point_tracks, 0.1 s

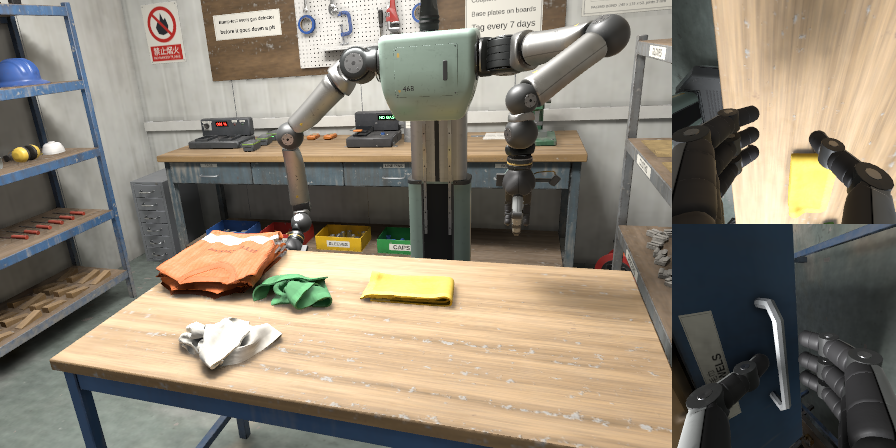R -185 184 1818, -23 81 -55, 26 59 76, 29, tips 0 -25 145, 23 23 147, 0 22 146, -23 23 146. L 463 -1 1327, 7 94 34, -33 34 -88, 50, tips 0 35 145, 23 -33 147, 0 -33 147, -23 -33 147. Base. Camera 1449, -8 -94 -33
0: (291.8, 246.9, 1.883)
1: (280.0, 271.7, 1.799)
2: (284.6, 278.9, 1.837)
3: (0.000, -0.025, 0.145)
4: (0.023, 0.023, 0.147)
5: (0.000, 0.022, 0.146)
6: (-0.023, 0.023, 0.146)
10: (517.9, 177.4, 1.287)
11: (515.5, 227.6, 1.296)
12: (516.0, 218.2, 1.358)
13: (0.000, 0.035, 0.145)
14: (0.023, -0.033, 0.147)
15: (0.000, -0.033, 0.147)
16: (-0.023, -0.033, 0.147)
base: (0.000, 0.000, 0.000)

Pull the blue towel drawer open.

0: (291.6, 247.0, 1.883)
1: (279.9, 272.0, 1.800)
2: (284.3, 278.7, 1.835)
3: (0.000, -0.024, 0.145)
4: (0.023, 0.022, 0.147)
5: (0.000, 0.021, 0.146)
10: (517.8, 177.4, 1.287)
11: (515.5, 227.5, 1.296)
12: (516.0, 218.2, 1.358)
14: (0.023, -0.033, 0.146)
